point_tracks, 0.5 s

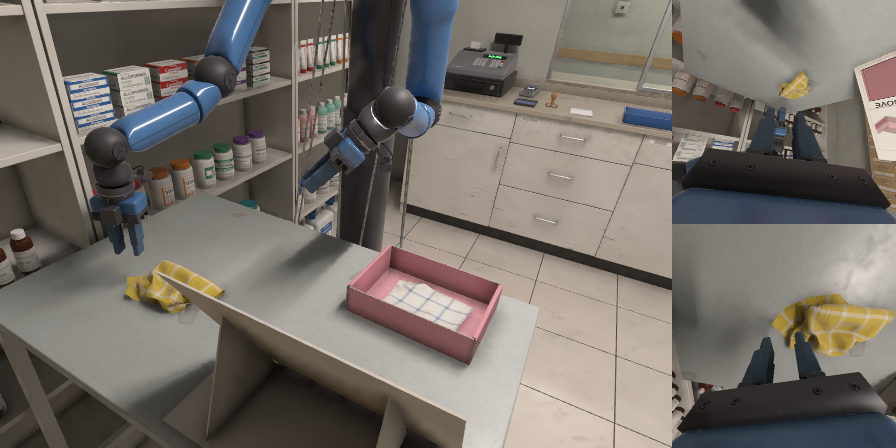R -442 49 928, -5 87 49, 100 8 -5, 31. L -51 -87 893, -73 60 31, 4 50 -87, 27. Base. Camera 1439, 4 -87 -50
0: (116.8, 195.6, 0.869)
1: (116.4, 245.2, 0.929)
2: (139.7, 247.1, 0.927)
10: (353.9, 141.8, 0.855)
11: (310.1, 185.3, 0.872)
12: (310.3, 175.8, 0.913)
base: (0.000, 0.000, 0.000)

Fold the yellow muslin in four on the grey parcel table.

0: (119.6, 207.1, 0.882)
1: (119.1, 255.3, 0.943)
2: (142.0, 257.3, 0.940)
10: (353.0, 154.5, 0.868)
11: (309.9, 197.1, 0.885)
12: (310.1, 187.3, 0.926)
